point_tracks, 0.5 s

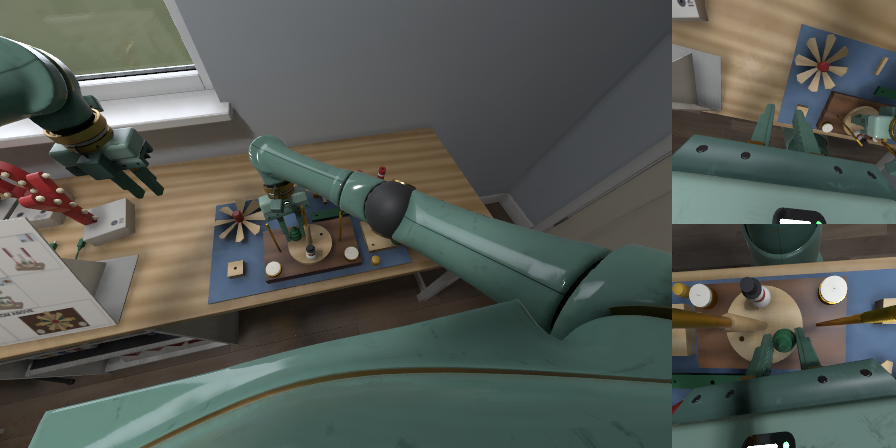R -109 26 599, 16 81 56, -92 33 -21, 31. L -381 -69 452, 0 52 85, 98 -18 11, 26. Base. Camera 609, 0 -52 -85
0: (280.9, 192.8, 0.532)
1: (303.2, 229.4, 0.605)
2: (285.1, 235.7, 0.594)
10: (91.0, 138.8, 0.350)
11: (158.6, 187.0, 0.455)
12: (134.1, 190.8, 0.450)
base: (0.000, 0.000, 0.000)

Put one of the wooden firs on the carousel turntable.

0: (281.2, 195.1, 0.536)
1: (298.0, 232.8, 0.606)
2: (290.9, 235.3, 0.602)
10: (91.1, 138.8, 0.350)
11: (158.6, 187.0, 0.455)
12: (134.1, 190.8, 0.450)
